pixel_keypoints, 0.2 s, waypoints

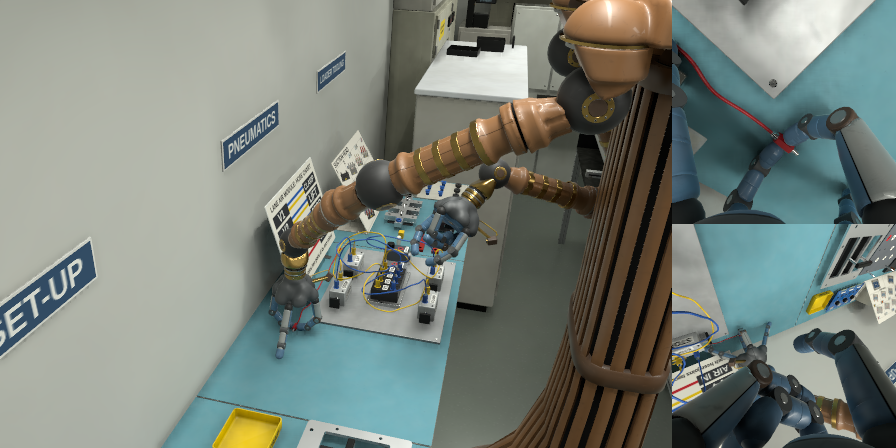R 228 80 1619, -66 75 -4, -56 -53 -64, 0, tips 0 32 135, 30 0 179, 0 -24 86, -30 0 179. L -116 302 1803, -2 90 44, 97 13 -22, 8, tips 0 13 162, 142 0 161, 0 -15 162, -139 0 164. Base. Camera 1071, 2 -90 -44

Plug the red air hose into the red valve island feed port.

R616493500t500509474i500500500m500502515r500500500 L459603500463655501456654500t500497498i495500504m500505498r498500498 B500500500
